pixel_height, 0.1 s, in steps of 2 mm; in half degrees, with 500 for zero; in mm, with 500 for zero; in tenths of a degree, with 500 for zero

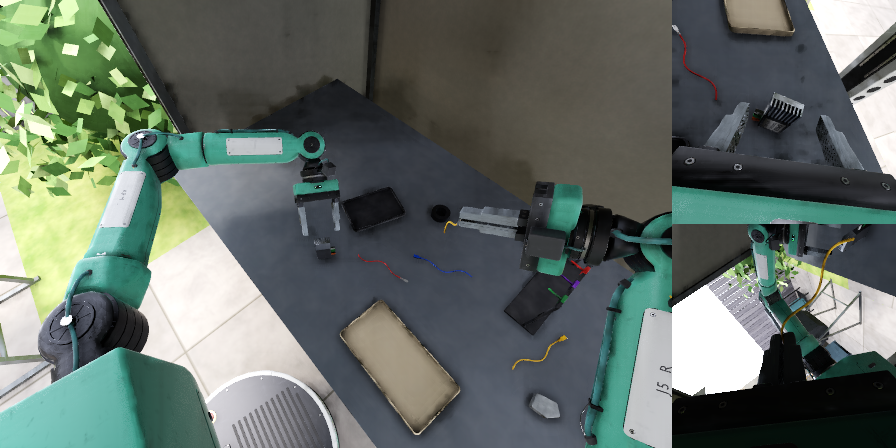R 183 375 243, -83 34 43, 12 88 -46, 3. L -61 671 409, 10 62 -78, -94 -19 -27, 74. Base. Camera 1573, -3 85 53, 100 3 0

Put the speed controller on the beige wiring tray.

R468216599500500500497 L320228449492510486500 B500500500
